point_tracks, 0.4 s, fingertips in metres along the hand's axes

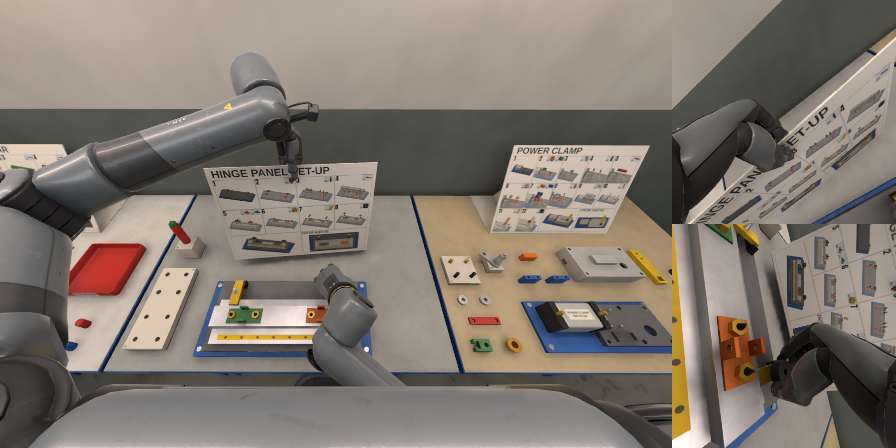R 4 175 602, 29 37 88, -64 -61 47, 28, tips 16 24 123, 26 70 125, 6 67 124, -14 43 57. L -104 -129 561, 2 81 59, -4 59 -81, 0, tips 17 -38 123, 24 -53 125, 6 -51 122, -13 -48 121. Base. Head 0 52. Camera 664, 0 -61 -79
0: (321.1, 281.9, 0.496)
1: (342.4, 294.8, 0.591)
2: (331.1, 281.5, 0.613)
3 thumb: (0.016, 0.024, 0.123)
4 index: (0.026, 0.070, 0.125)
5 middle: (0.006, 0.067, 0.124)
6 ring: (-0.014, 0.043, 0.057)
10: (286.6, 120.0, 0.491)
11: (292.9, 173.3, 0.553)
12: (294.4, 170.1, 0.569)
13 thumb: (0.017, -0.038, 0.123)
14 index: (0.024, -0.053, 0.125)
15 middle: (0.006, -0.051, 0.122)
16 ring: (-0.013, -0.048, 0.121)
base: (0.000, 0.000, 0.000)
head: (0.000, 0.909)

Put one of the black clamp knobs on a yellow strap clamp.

0: (321.4, 282.0, 0.494)
1: (343.2, 295.3, 0.588)
2: (331.1, 281.1, 0.612)
3 thumb: (0.016, 0.022, 0.123)
4 index: (0.026, 0.071, 0.125)
5 middle: (0.006, 0.068, 0.124)
6 ring: (-0.013, 0.043, 0.057)
10: (318.9, 119.5, 0.490)
11: (321.5, 173.0, 0.552)
12: (322.2, 169.8, 0.568)
13 thumb: (0.021, -0.066, 0.111)
14 index: (0.022, -0.033, 0.115)
15 middle: (0.006, -0.045, 0.120)
16 ring: (-0.013, -0.043, 0.118)
